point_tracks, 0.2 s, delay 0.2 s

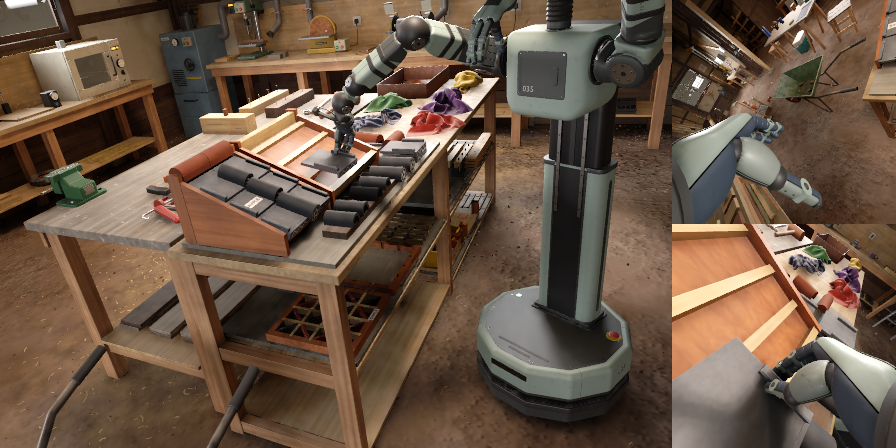R 8 -245 1742, -24 89 38, 42 -26 87, 6, tips 14 27 105, 18 45 105, 5 46 105, -11 44 102. L 310 -351 1061, 14 89 44, 78 -37 51, 81, tips 13 10 103, 18 -89 104, 3 -89 105, -11 -90 102. Base. Camera 1516, -14 -89 -44
0: (346.4, 115.8, 1.695)
1: (335.9, 150.9, 1.730)
2: (339.1, 149.8, 1.753)
3: (0.014, 0.027, 0.105)
4: (0.018, 0.045, 0.105)
5: (0.005, 0.046, 0.105)
6: (-0.011, 0.044, 0.102)
10: (485.5, -11.3, 1.007)
11: (501.0, 47.2, 1.086)
12: (470.2, 57.4, 1.035)
13: (0.013, 0.010, 0.103)
14: (0.018, -0.089, 0.104)
15: (0.003, -0.089, 0.105)
16: (-0.011, -0.090, 0.102)
base: (0.000, 0.000, 0.000)

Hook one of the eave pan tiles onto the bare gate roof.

0: (343.6, 117.0, 1.688)
1: (333.2, 152.0, 1.726)
2: (335.7, 151.1, 1.744)
3: (0.019, 0.069, 0.079)
4: (0.015, 0.023, 0.092)
5: (0.004, 0.034, 0.099)
6: (-0.010, 0.038, 0.099)
10: (486.0, -11.7, 1.007)
11: (501.4, 46.9, 1.086)
12: (470.6, 57.0, 1.035)
